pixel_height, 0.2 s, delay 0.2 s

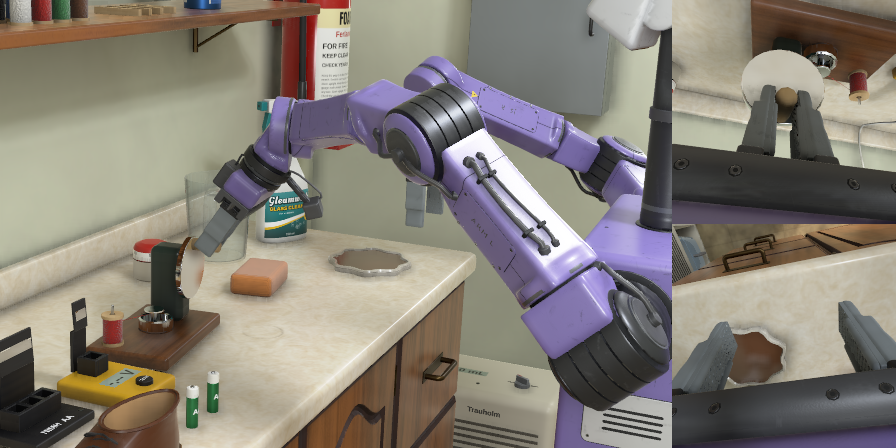R 164 429 1782, 0 100 0, -38 0 -92, 94. L -159 421 1521, -54 83 14, -26 0 -97, 18. Camera 561, 1 25 97, 100 -4 0

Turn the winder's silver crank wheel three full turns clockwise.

L217256110500500500499
